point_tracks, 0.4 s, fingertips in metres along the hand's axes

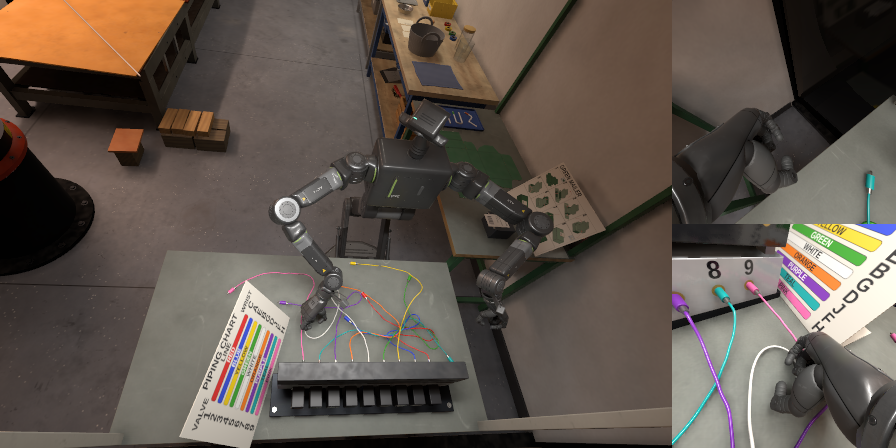R -83 396 1194, 4 79 61, -85 34 -39, 16, tips 17 24 106, 17 68 108, 6 43 74, -10 40 66, -21 39 60. L 573 393 1178, -32 76 56, -94 -33 -10, 14, tips 17 -27 106, 17 -68 108, 6 -44 74, -10 -41 66, -21 -39 60. Base. Camera 2057, 15 -56 -81
0: (311.0, 305.7, 1.121)
1: (317.8, 322.9, 1.201)
2: (309.6, 327.4, 1.187)
3 thumb: (0.017, 0.024, 0.106)
4 index: (0.017, 0.068, 0.108)
5 middle: (0.006, 0.043, 0.074)
6 ring: (-0.010, 0.040, 0.066)
7 little: (-0.021, 0.039, 0.060)
10: (504.4, 306.5, 1.111)
11: (480.7, 324.4, 1.176)
12: (488.6, 327.1, 1.180)
13 thumb: (0.017, -0.027, 0.106)
14 index: (0.017, -0.068, 0.108)
15 middle: (0.006, -0.044, 0.074)
16 ring: (-0.010, -0.041, 0.066)
17 little: (-0.021, -0.039, 0.060)
base: (0.000, 0.000, 0.000)

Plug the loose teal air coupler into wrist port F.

0: (309.2, 297.6, 1.104)
1: (315.5, 316.0, 1.183)
2: (308.5, 319.7, 1.171)
3 thumb: (0.017, 0.027, 0.106)
4 index: (0.017, 0.067, 0.108)
6 ring: (-0.010, 0.041, 0.066)
7 little: (-0.021, 0.039, 0.059)
10: (504.4, 306.6, 1.111)
11: (480.6, 324.5, 1.176)
12: (488.7, 327.2, 1.180)
13 thumb: (0.017, -0.026, 0.106)
15 middle: (0.006, -0.044, 0.073)
16 ring: (-0.010, -0.040, 0.065)
17 little: (-0.021, -0.039, 0.059)
